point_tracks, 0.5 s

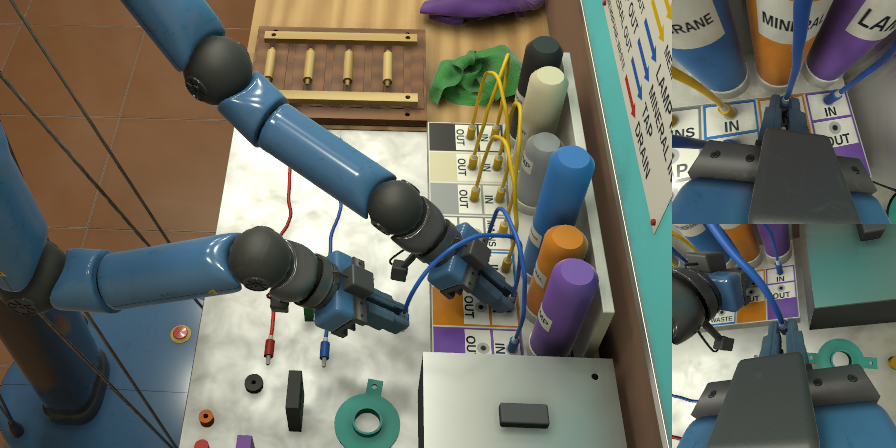R 80 126 1138, 77 38 51, 2 79 -61, 11. L 245 109 1241, 73 59 34, -34 75 -57, 12. Base. Camera 1111, -2 -61 -79
0: (325.2, 286.3, 1.077)
1: (393.9, 306.8, 1.148)
2: (395.3, 326.7, 1.129)
10: (445.9, 249.9, 1.200)
11: (499.7, 306.2, 1.232)
12: (504.7, 288.6, 1.250)
base: (0.000, 0.000, 0.000)

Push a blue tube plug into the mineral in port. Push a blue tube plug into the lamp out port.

0: (325.0, 286.4, 1.077)
1: (394.1, 310.3, 1.145)
2: (394.9, 323.1, 1.132)
10: (445.6, 249.8, 1.200)
11: (498.2, 309.4, 1.229)
12: (505.2, 285.3, 1.254)
